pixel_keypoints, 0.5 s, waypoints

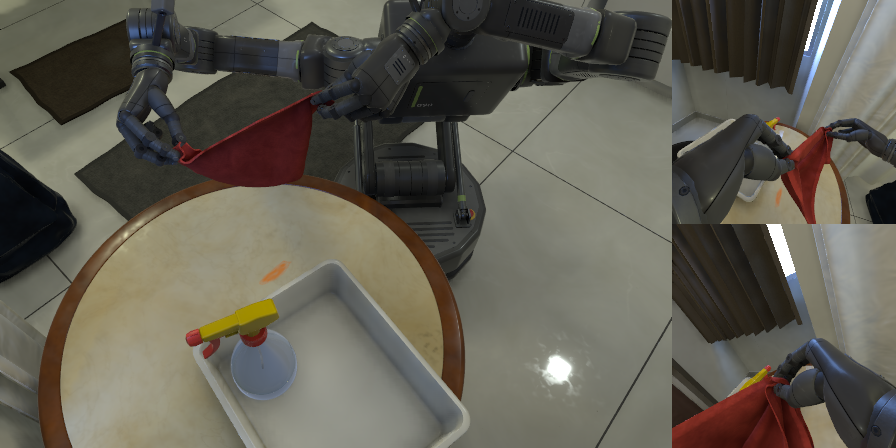R -236 -103 742, 60 80 1, -67 52 -53, 0, tips 14 37 125, 23 51 124, 6 52 123, -10 43 56, -22 42 51. L -19 -175 724, -76 27 59, 22 -75 63, 0, tips 14 -37 126, 23 -48 125, 7 -50 126, -10 -43 56, -22 -42 51. Camera 1581, 0 -57 -82

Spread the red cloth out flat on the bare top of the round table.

R299303513354394515340405512t501509497i499497499m500498500r500500500l500500500 L555260500t502479492i498508496m499508495r500500500l500500500
